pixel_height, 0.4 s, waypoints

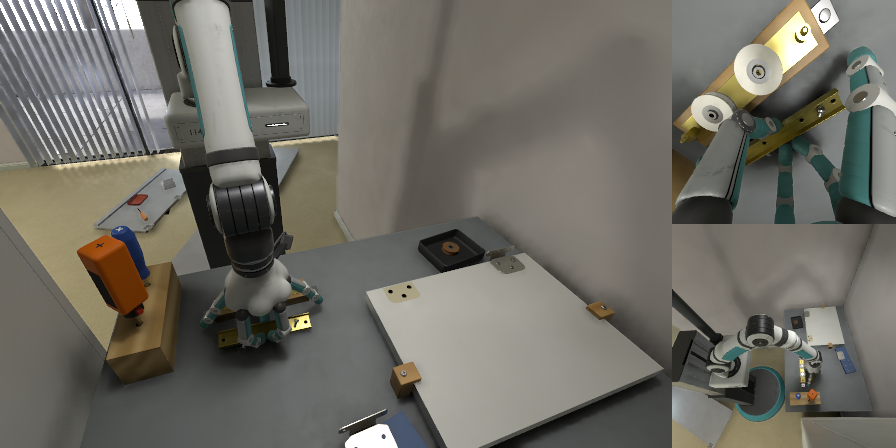R -115 471 335, 0 100 0, 27 0 -96, 23, tips 0 -19 145, 101 -33 139, 9 17 145, -10 17 145, -100 -32 140. Camera 493, 1 59 81, 100 -1 0

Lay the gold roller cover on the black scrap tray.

R264315051500500500485t500513493i490503506m499489495r502489496l506502503
